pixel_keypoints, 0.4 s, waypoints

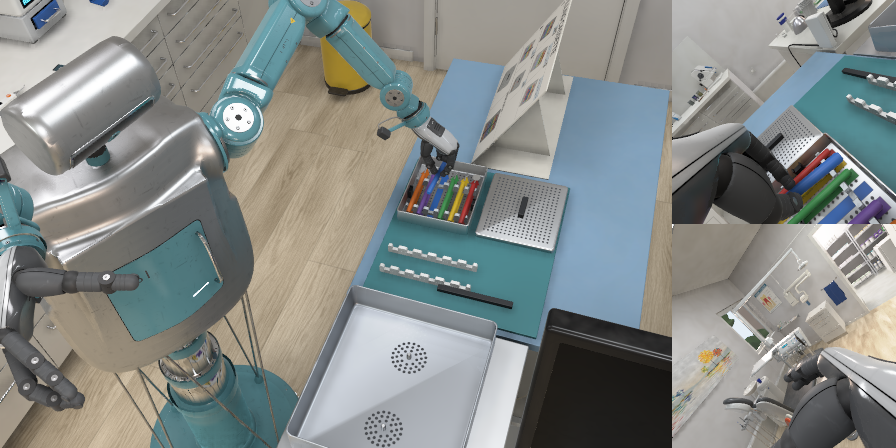R -222 104 640, 95 24 -18, -30 80 -52, 96, tips 15 -12 123, 21 106 124, 4 106 125. L 235 -122 1566, 8 66 75, -92 -23 30, 0, tips 15 -37 123, 16 -57 125, 6 -44 65. Base. Camera 1233, -9 -66 -75

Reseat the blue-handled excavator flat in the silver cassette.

R154614500 L614384475604438479612443479t500495498i501504499m500500500 B500500500
